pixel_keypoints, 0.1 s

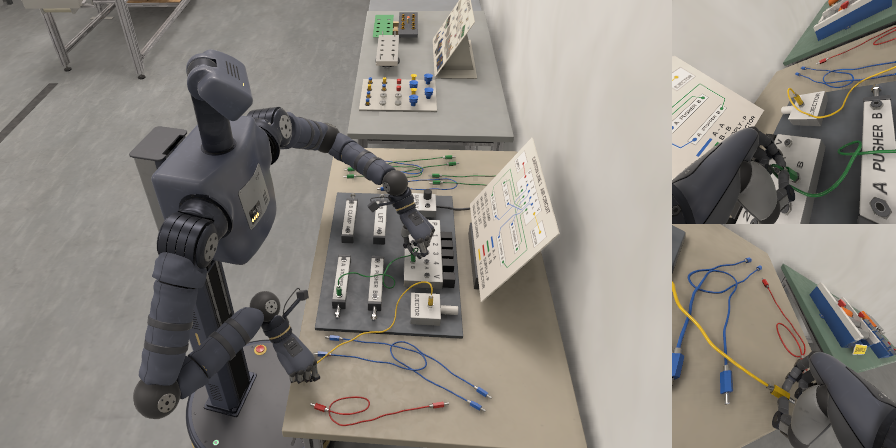R -78 383 1439, 5 75 66, 69 46 -56, 1, tips 18 34 106, 18 57 108, 6 44 66, -10 40 59, -21 40 53. L 230 92 1669, 4 81 58, -62 -44 65, 0, tips 18 -37 104, 19 -55 106, 6 -45 63, -10 -43 56, -22 -41 51. Base. Camera 1250, -4 -75 -66

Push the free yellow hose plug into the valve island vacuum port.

R464674492467715491470721494t500507497i502492495m500500498r500501499l500501498 L579496500574542502580549499t501493498i501508497r500500500l501501501 B500500500
